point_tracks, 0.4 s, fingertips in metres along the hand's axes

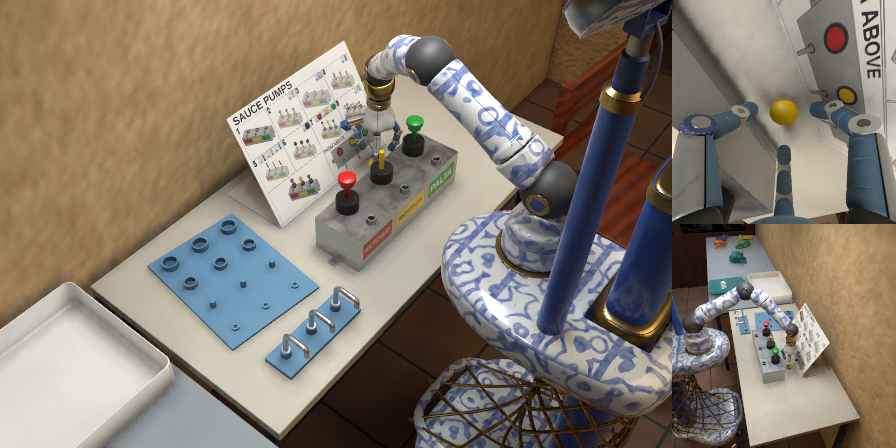R 105 -189 1973, 1 69 72, 8 -72 69, 67, tips 0 -41 147, 36 21 146, -36 21 147. Base. Camera 2153, -1 -69 -72
0: (377.1, 112.9, 1.887)
1: (374.8, 161.1, 1.943)
2: (376.3, 139.1, 2.003)
3 thumb: (0.000, -0.041, 0.147)
4 index: (0.036, 0.021, 0.146)
5 middle: (-0.036, 0.021, 0.147)
base: (0.000, 0.000, 0.000)

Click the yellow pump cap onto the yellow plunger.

0: (376.9, 120.6, 1.906)
1: (374.8, 166.4, 1.967)
2: (376.1, 147.8, 2.017)
3 thumb: (0.000, -0.033, 0.147)
4 index: (0.030, 0.018, 0.146)
5 middle: (-0.029, 0.017, 0.147)
